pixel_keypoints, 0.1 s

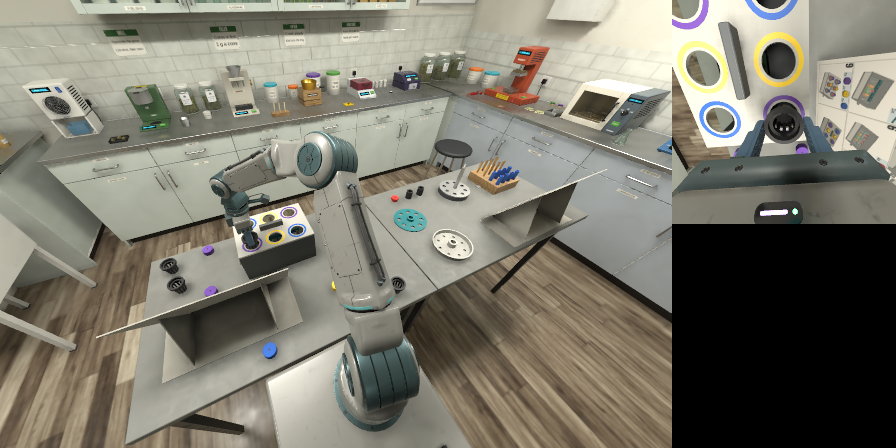R -305 43 788, 0 71 71, 42 64 -64, 54. Base. Camera 1623, 0 -71 -71

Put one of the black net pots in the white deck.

R405486519413513512416532522 B500500500
